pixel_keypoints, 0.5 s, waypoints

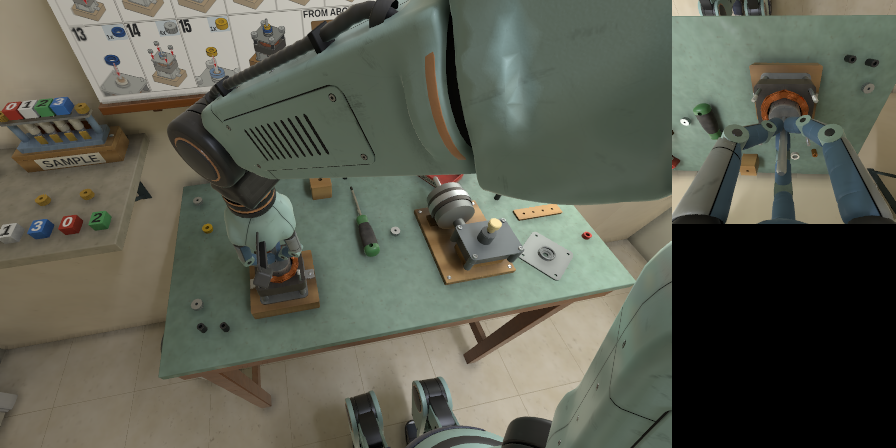R -101 47 505, 1 52 86, -94 -27 18, 3, tips 0 -9 146, 9 3 145, -10 4 145. Base. Camera 571, 0 -59 -81

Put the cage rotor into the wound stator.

R424493534444551528434546526t500508496i493496497m507496497
